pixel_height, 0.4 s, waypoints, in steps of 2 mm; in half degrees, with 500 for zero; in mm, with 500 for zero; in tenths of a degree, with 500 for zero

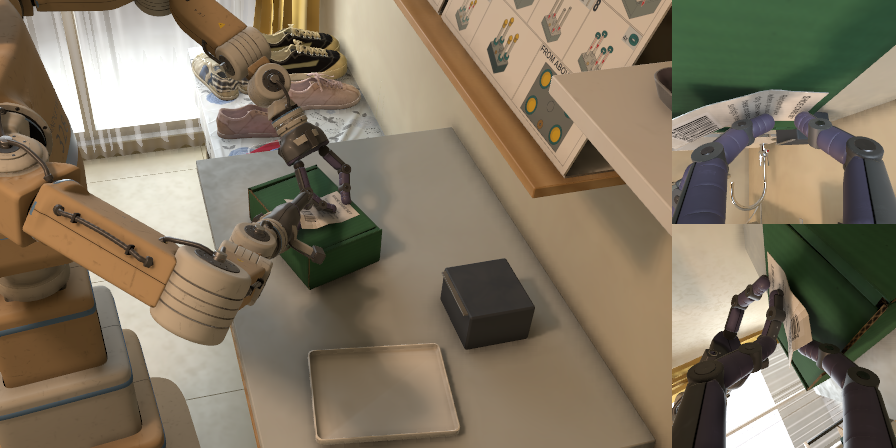R -35 913 1106, 31 40 86, -41 88 -26, 18, tips 0 -15 146, 0 20 148. L 25 934 1166, 52 68 -51, 73 -5 68, 17, tips 0 17 146, 0 -16 146. Base. Camera 1873, 2 65 76, 100 -2 0

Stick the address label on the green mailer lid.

R298213481500500500498t500499500i500497499 L333205464501500502496t500497500i500499501 B500500500
